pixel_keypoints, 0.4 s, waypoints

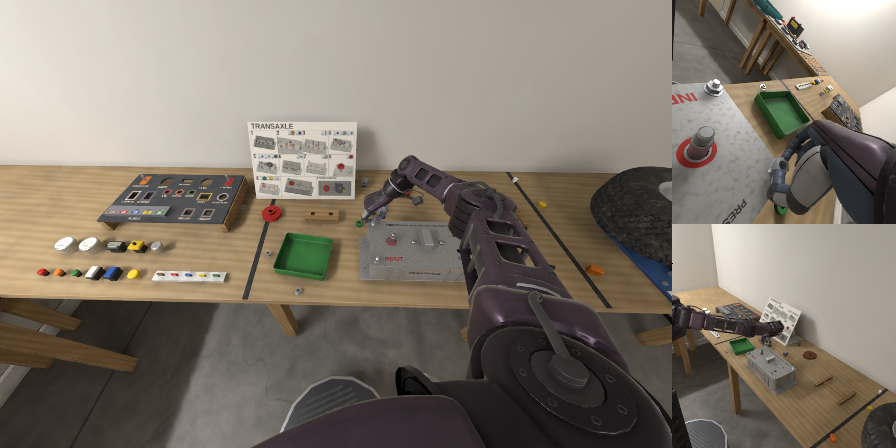R 121 -10 736, 0 64 77, -97 18 -15, 6, tips 16 25 91, 15 50 92, 5 37 54, -8 36 48, -18 35 44. Base. Head -20 50. Camera 671, 0 -64 -77

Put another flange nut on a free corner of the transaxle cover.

R541454503537494501533495503t501504499i501495498m500500500r500499500l500500500 B500500500
